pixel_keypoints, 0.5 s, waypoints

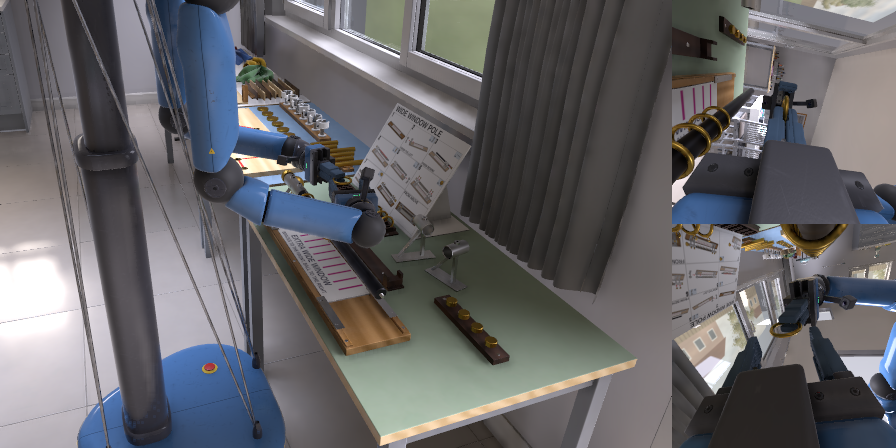R 26 -91 1394, -18 -46 87, -98 5 -17, 64. L 5 -117 1447, 56 40 -72, 4 -89 -46, 6. Base. Camera 781, 4 -88 -46

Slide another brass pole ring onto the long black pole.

R515465528518433525493435527 L476406500501424501501434499 B500500500
